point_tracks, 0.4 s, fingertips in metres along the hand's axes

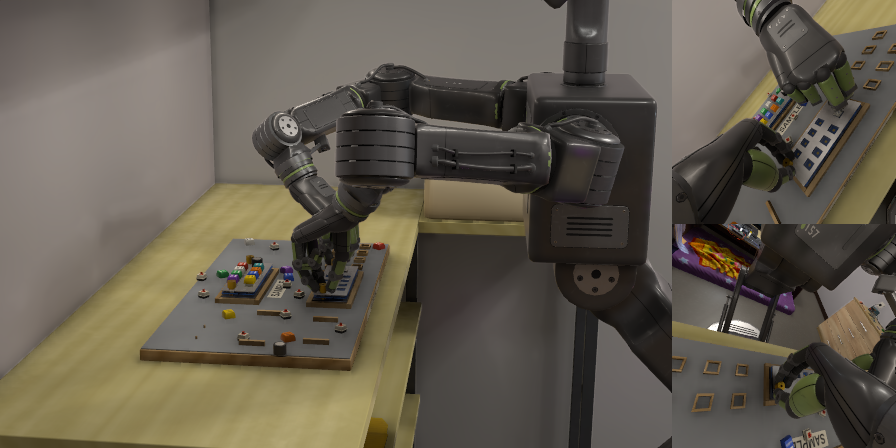R -2 56 1851, 0 96 26, 82 15 -55, 7, tips 15 37 123, 23 59 124, 6 58 123, -10 40 59, -21 40 53. L -19 90 1719, 1 97 25, 86 12 -49, 7, tips 15 -35 125, 24 -56 126, 6 -57 125, -10 -40 66, -21 -39 60. Base. Camera 581, 0 -97 -26
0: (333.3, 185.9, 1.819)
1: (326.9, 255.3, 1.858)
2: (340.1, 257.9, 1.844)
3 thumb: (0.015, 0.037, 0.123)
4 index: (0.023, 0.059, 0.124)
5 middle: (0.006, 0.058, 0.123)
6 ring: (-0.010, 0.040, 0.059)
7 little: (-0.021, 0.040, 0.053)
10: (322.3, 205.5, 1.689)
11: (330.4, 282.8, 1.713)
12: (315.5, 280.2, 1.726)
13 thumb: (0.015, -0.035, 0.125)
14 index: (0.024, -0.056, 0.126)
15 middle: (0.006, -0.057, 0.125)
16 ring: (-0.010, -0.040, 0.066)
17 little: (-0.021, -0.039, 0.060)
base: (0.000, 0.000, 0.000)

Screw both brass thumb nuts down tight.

0: (333.8, 186.1, 1.821)
1: (332.7, 255.0, 1.862)
2: (336.5, 258.3, 1.844)
3 thumb: (0.016, 0.043, 0.121)
4 index: (0.023, 0.057, 0.124)
6 ring: (-0.010, 0.042, 0.057)
7 little: (-0.021, 0.041, 0.052)
10: (322.2, 206.0, 1.688)
11: (325.3, 283.7, 1.710)
12: (320.1, 280.1, 1.727)
13 thumb: (0.016, -0.045, 0.120)
14 index: (0.023, -0.052, 0.123)
15 middle: (0.006, -0.050, 0.123)
16 ring: (-0.010, -0.040, 0.062)
17 little: (-0.020, -0.040, 0.056)
